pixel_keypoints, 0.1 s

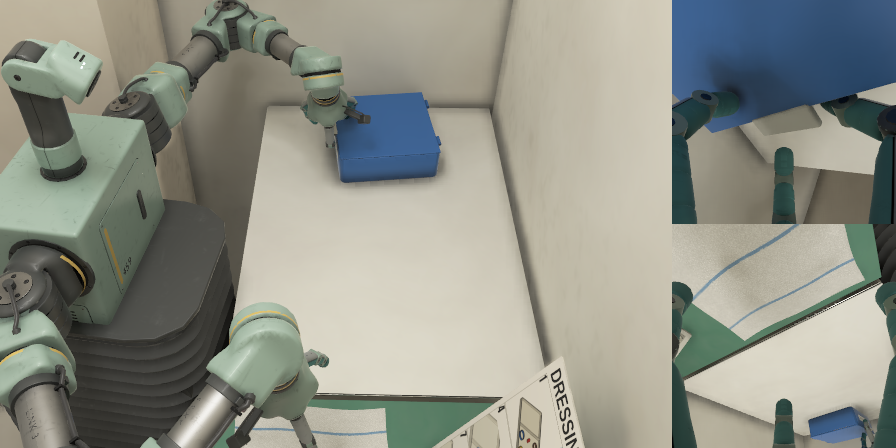R -64 260 1002, 6 52 85, -45 -74 49, 142, tips 0 -82 147, 71 41 146, -71 41 147. L -12 -220 1608, 6 31 95, 3 95 -32, 67, tips 0 40 147, 35 -28 146, -35 -20 146. Base. Camera 1049, 0 -71 -70

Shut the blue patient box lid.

R444729500t500500500i500500500m500500500 L491313501493386497493320503t500518500i517506502m485491501 B500500500
